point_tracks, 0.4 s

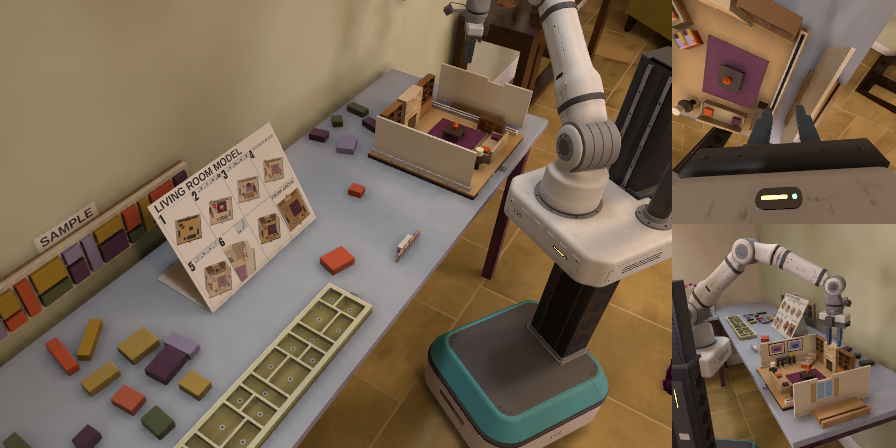R 428 -543 1898, -2 74 67, 12 -66 74, 32. Base. Camera 1102, 1 -73 -68
0: (474.0, 19.1, 1.817)
1: (467.8, 59.0, 1.879)
2: (467.0, 51.7, 1.917)
base: (0.000, 0.000, 0.000)

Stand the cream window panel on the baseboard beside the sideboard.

0: (492.6, 28.5, 1.872)
1: (482.5, 66.2, 1.937)
2: (488.1, 60.0, 1.970)
